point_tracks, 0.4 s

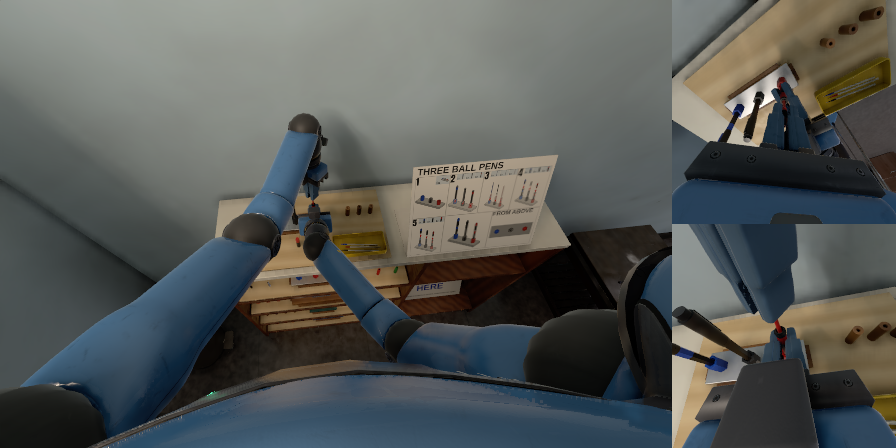R -72 -47 938, -11 -47 87, 99 -10 7, 10. L -72 -91 871, 1 61 80, 81 46 -36, 8. Base. Camera 859, 0 -52 -85
0: (314.7, 226.3, 0.833)
1: (308.3, 208.9, 0.937)
2: (317.6, 208.0, 0.939)
10: (307.6, 162.0, 0.775)
11: (314.7, 194.8, 0.866)
12: (307.4, 190.8, 0.876)
base: (0.000, 0.000, 0.000)

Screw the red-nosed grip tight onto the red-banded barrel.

0: (314.7, 226.1, 0.834)
1: (309.9, 208.7, 0.938)
2: (316.0, 208.0, 0.939)
10: (302.4, 164.1, 0.776)
11: (312.7, 195.0, 0.869)
12: (307.5, 192.4, 0.877)
